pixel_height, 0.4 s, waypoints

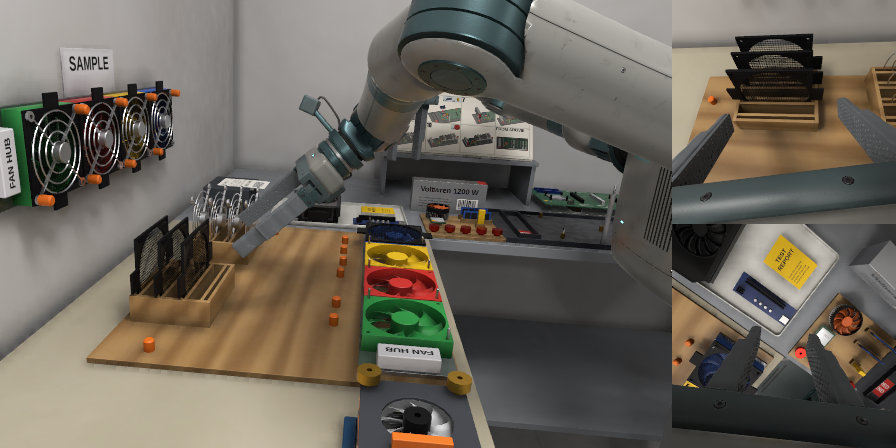R 173 209 1230, 0 100 0, 90 0 44, 56. L -121 260 764, -74 67 -8, -11 -1 99, 128. Base. Camera 385, 2 30 95, 100 -6 0

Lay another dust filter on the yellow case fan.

R403154175 L223235122499520520500 B500500500
